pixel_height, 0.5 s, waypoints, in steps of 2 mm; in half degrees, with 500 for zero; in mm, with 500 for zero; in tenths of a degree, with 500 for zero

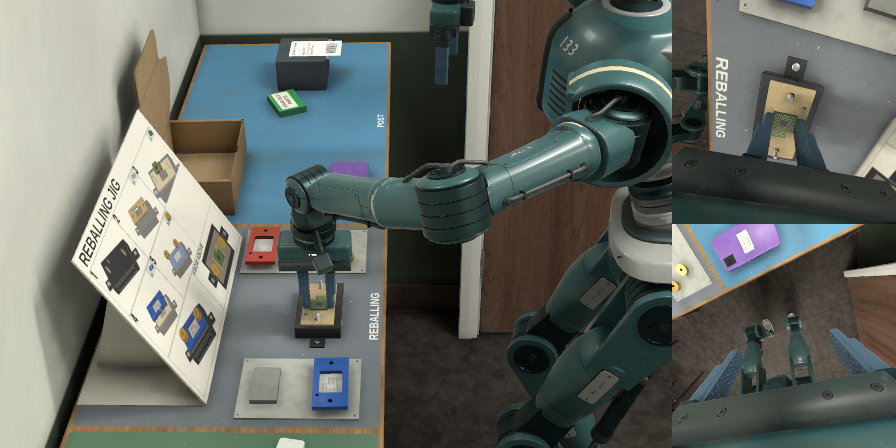R 163 824 1691, 0 100 0, 23 0 97, 110. L -69 1041 1307, 1 100 1, -100 0 5, 27. Base. Camera 1929, -2 57 82, 100 4 0

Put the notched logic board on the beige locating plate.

L317298444500500500515 B500500500
